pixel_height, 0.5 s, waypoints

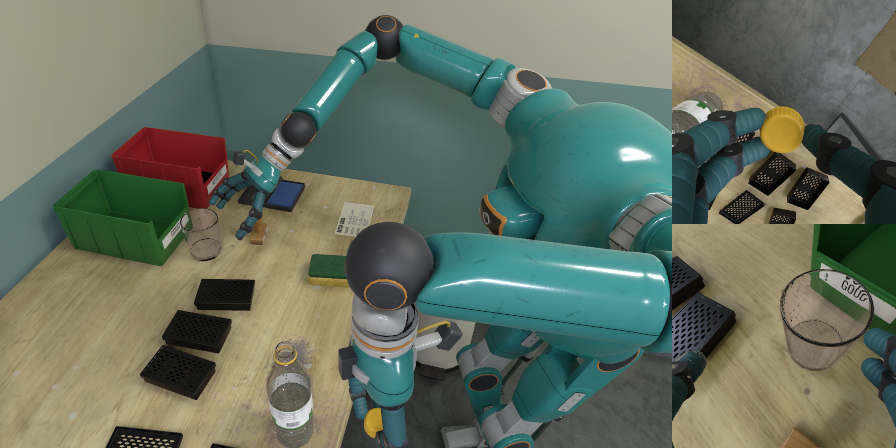R -232 675 859, -64 66 -39, -52 0 85, 110, tips 0 -64 145, 12 63 147, -12 64 147. L 41 526 303, 0 100 0, 28 0 -96, 22, tips 0 20 145, 12 -20 146, -12 -17 146. Camera 778, -1 63 78, 100 1 0

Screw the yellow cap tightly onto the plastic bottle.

R261230136494462501501t500500500i500500500m500499500 L375418253500500500486t500486495i500509497m500511496
